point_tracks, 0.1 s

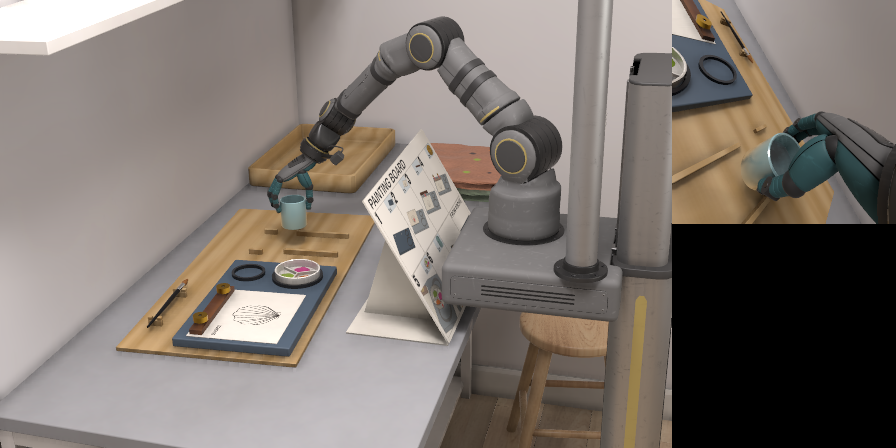R -92 -39 2139, 5 92 39, -100 8 -6, 50, tips 13 8 104, 20 70 105, 5 71 105. Base. Camera 885, -4 -92 -38
0: (288.6, 152.1, 2.092)
1: (308.4, 203.6, 2.141)
2: (275.9, 206.1, 2.137)
3: (0.013, 0.008, 0.104)
4: (0.020, 0.070, 0.105)
5: (0.005, 0.071, 0.105)
base: (0.000, 0.000, 0.000)

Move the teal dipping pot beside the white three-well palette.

0: (273.3, 161.5, 2.038)
1: (290.3, 213.8, 2.090)
2: (264.2, 217.2, 2.079)
3: (0.013, 0.014, 0.104)
4: (0.020, 0.067, 0.106)
5: (0.005, 0.068, 0.105)
